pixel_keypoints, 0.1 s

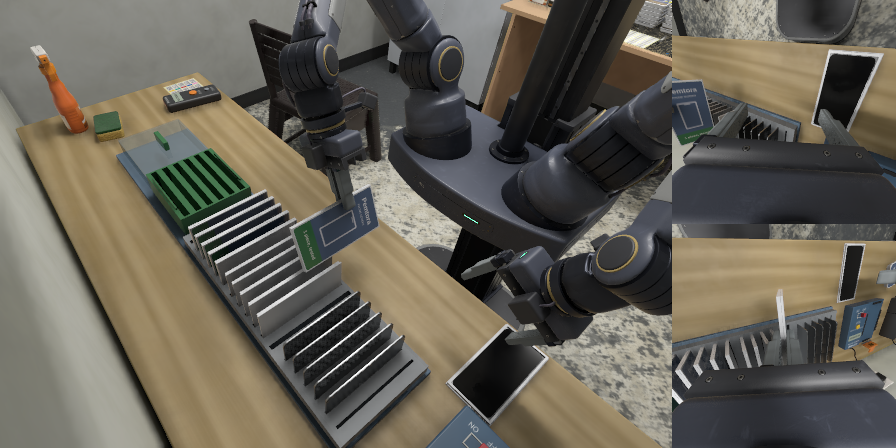R 16 -40 679, 25 86 45, 59 23 -77, 6. L 235 121 594, -33 33 88, 55 83 -11, 103. Base. Camera 1449, 2 -68 -73

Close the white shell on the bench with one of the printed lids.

R518381498536481479543483485 L725590482673656497631549477 B500500500
